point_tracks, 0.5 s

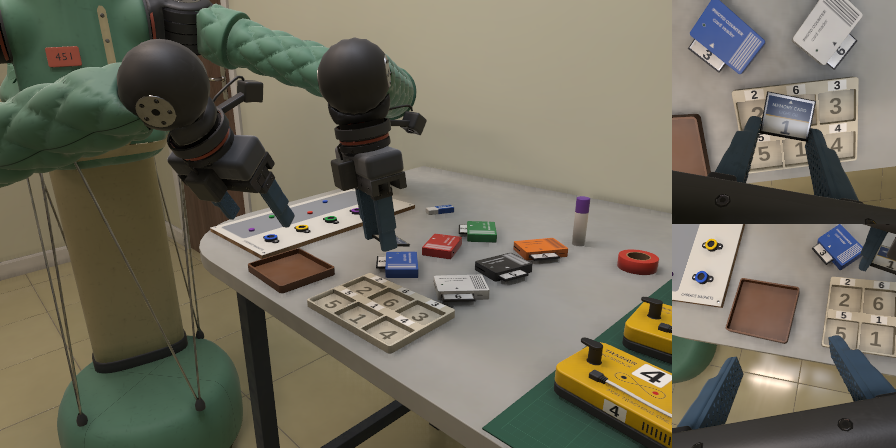R -103 -15 662, 33 59 74, 87 12 -48, 80. L 58 15 682, 17 92 35, 35 27 -90, 42. Camera 1141, -5 -94 -33
0: (208.7, 146.6, 0.574)
1: (226.6, 207.3, 0.686)
2: (287.5, 215.3, 0.638)
10: (364.7, 147.0, 0.641)
11: (388.8, 241.0, 0.654)
12: (369.0, 227.6, 0.710)

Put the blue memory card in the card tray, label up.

0: (126.5, 131.8, 0.529)
1: (159.5, 199.0, 0.641)
2: (219.9, 207.3, 0.594)
10: (370.0, 183.7, 0.553)
11: (390.3, 289.1, 0.576)
12: (362.1, 276.0, 0.613)
